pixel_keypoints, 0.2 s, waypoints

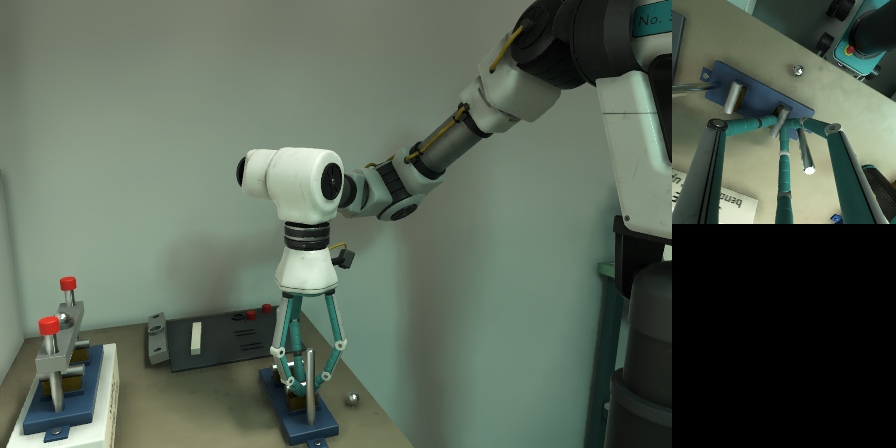R -45 227 693, -3 98 20, 31 20 -93, 6, tips 0 -19 198, 4 2 199, -3 3 199. Base. Camera 416, 0 -98 -21

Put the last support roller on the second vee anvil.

R469625502465740499469752505t500501499i498499499m502498499 B500499500
